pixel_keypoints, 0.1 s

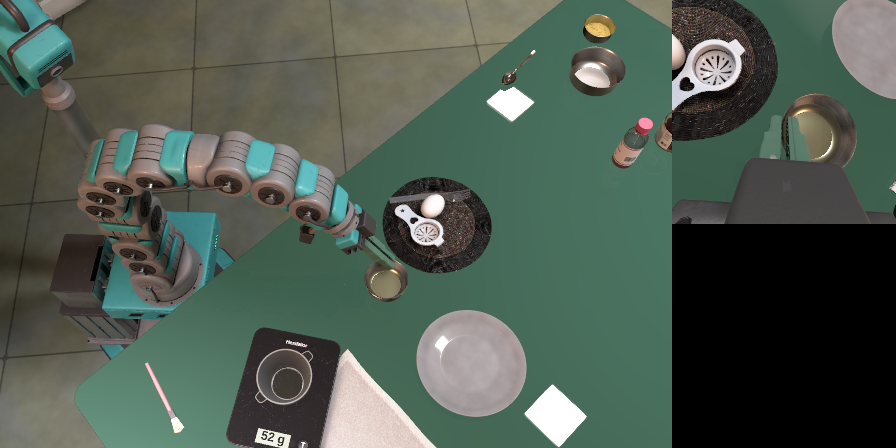R 101 71 1247, 61 53 59, -12 80 -59, 5. Camera 1945, -4 -46 -89

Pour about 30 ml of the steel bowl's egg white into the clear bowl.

R509502478547547477545559479
